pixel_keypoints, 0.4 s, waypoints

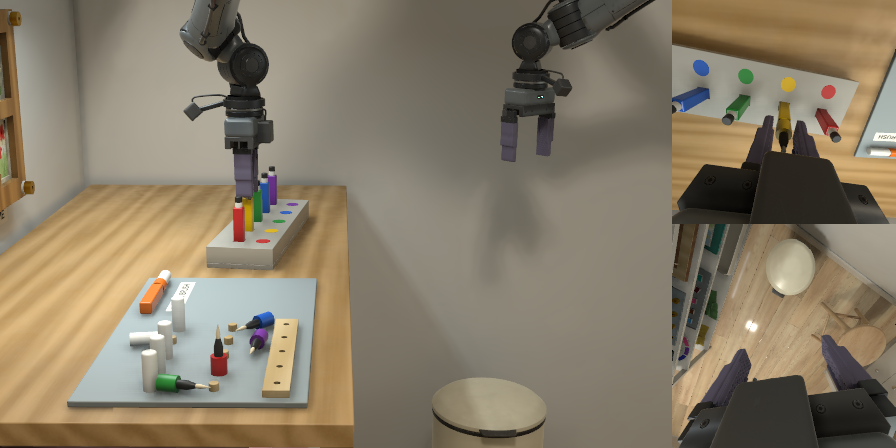R 366 -138 1753, -1 97 25, 77 -15 62, 94. L -152 -63 1562, 1 97 24, -13 24 -96, 28. Base. Camera 437, 0 -97 -25

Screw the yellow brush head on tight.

R692298500 L409340499420447504403441496 B500500500
